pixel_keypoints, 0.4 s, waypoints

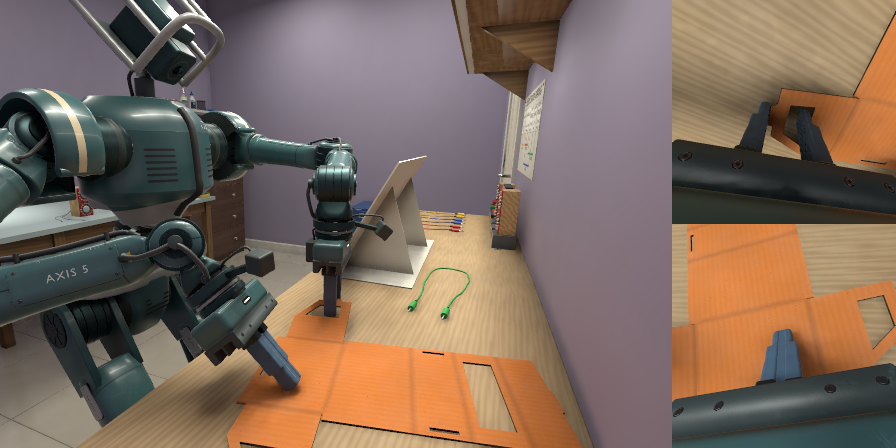R -59 189 452, 63 78 5, -18 20 -96, 0. L -6 140 639, -2 98 20, -17 19 -97, 32. Base. Camera 303, 2 -98 -22

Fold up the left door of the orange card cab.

R391621504454723511448741502 L500485508493593467497588463 B500500500
